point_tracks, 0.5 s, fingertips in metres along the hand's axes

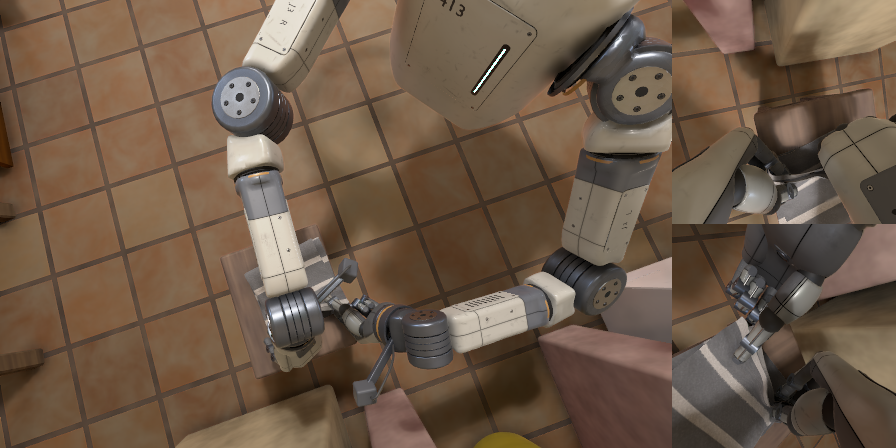R -92 172 621, -53 -6 85, 47 81 36, 0, tips 15 42 125, 22 53 127, 2 47 126, -13 47 121, -28 49 110. L -11 140 631, -72 -42 55, -21 -62 -75, 0, tips 15 -38 125, 16 -52 126, 6 -45 63, -10 -43 56, -22 -42 51. Camera 977, -1 -16 -99
0: (315.6, 344.3, 0.520)
1: (279.9, 316.2, 0.618)
2: (285.8, 324.2, 0.625)
3 thumb: (0.015, 0.042, 0.125)
4 index: (0.022, 0.053, 0.127)
5 middle: (0.002, 0.047, 0.126)
6 ring: (-0.013, 0.047, 0.121)
7 little: (-0.028, 0.049, 0.110)
10: (382.0, 340.9, 0.565)
11: (327.7, 298.1, 0.623)
12: (330.3, 303.1, 0.638)
13 thumb: (0.015, -0.038, 0.125)
14 index: (0.016, -0.052, 0.126)
15 middle: (0.006, -0.045, 0.063)
16 ring: (-0.010, -0.043, 0.056)
17 little: (-0.022, -0.042, 0.051)

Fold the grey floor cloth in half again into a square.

0: (315.8, 344.4, 0.520)
1: (280.0, 316.2, 0.618)
2: (286.0, 324.2, 0.625)
3 thumb: (0.019, 0.073, 0.108)
4 index: (0.019, 0.032, 0.117)
5 middle: (0.005, 0.038, 0.121)
10: (382.3, 340.2, 0.562)
11: (327.2, 296.0, 0.617)
12: (330.8, 303.3, 0.639)
13 thumb: (0.015, -0.031, 0.124)
14 index: (0.015, -0.064, 0.125)
15 middle: (0.006, -0.044, 0.071)
16 ring: (-0.010, -0.040, 0.066)
17 little: (-0.021, -0.039, 0.059)
